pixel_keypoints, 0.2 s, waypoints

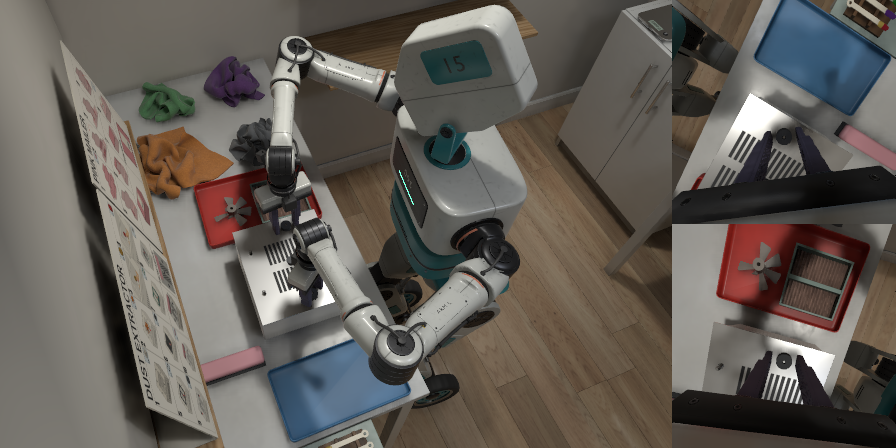R -130 3 1489, -3 55 84, 88 -38 28, 43. L -57 166 1383, -3 55 83, -49 72 -49, 43. Base. Camera 1386, 3 -55 -84

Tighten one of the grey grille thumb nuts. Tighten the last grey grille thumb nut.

R447459500439506501459494499 L475565500469616500482586500 B500500500
